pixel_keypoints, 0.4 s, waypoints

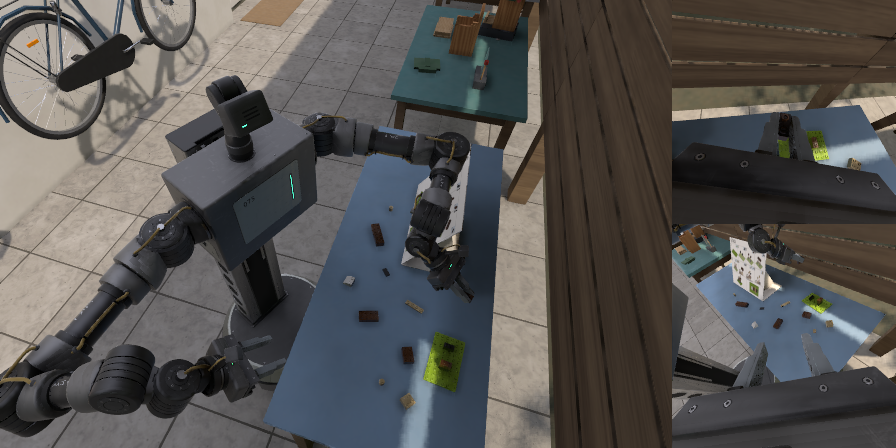R -133 268 781, 67 -4 74, 59 63 -50, 49. L 364 198 1040, 65 74 15, -60 63 -50, 15. Base. Camera 1170, 0 -62 -79

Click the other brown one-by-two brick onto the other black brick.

R384718501 L589631552615670563618659560 B500500500
